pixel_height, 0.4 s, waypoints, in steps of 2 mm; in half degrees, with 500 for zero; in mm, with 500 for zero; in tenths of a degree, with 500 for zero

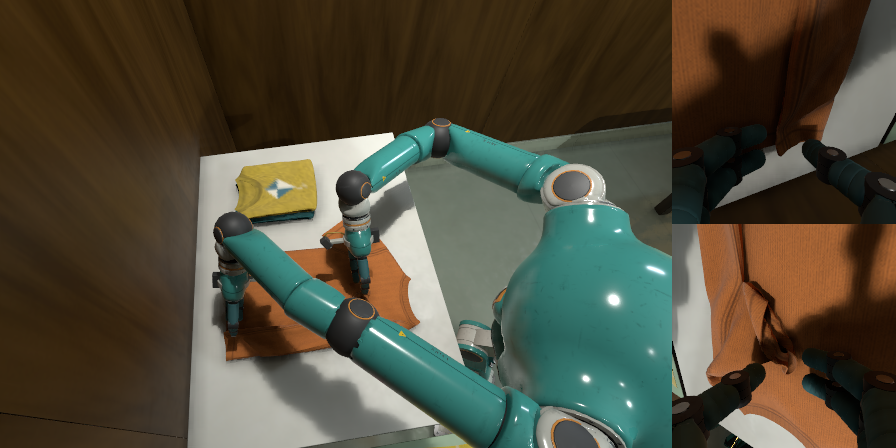R 41 837 352, 9 84 -53, -14 54 83, 29, tips 0 -24 146, 12 23 147, -12 22 147. L -246 838 261, -14 85 -50, 20 -47 -86, 28, tips 0 23 146, 12 -22 146, -12 -22 147. Base. Camera 1660, -2 85 52, 100 2 0

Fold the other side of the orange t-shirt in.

R369224468545490510499t500501500i500500500m500501500 L258294463555508492501t500500500i500500500m500500500 B500500500
